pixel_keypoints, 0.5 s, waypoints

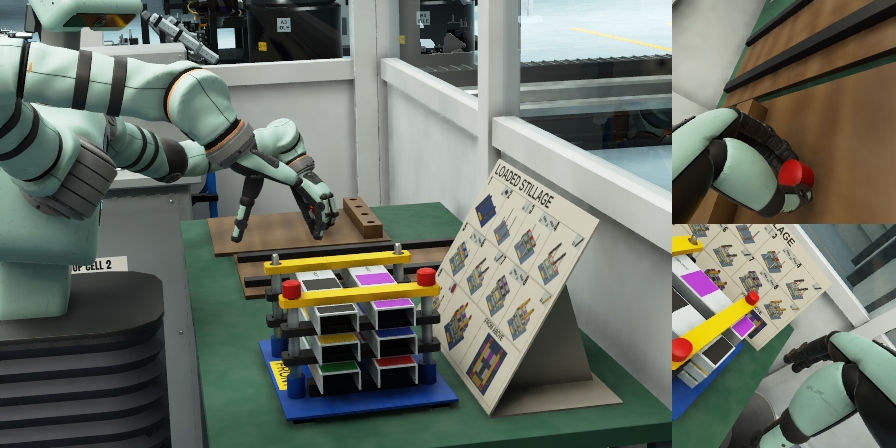R -74 10 1400, 3 97 26, 99 -7 16, 81, tips 13 -10 103, 18 89 104, 3 90 105. L -37 1 2418, 3 97 26, -81 -12 57, 20, tips 13 -20 104, 18 -53 105, 3 -53 105. Base. Camera 648, -3 -97 -26

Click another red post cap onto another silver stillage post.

R436370500401515500480506500 L480395490478475488486478492t501486497i499510497m500505498 B500500500
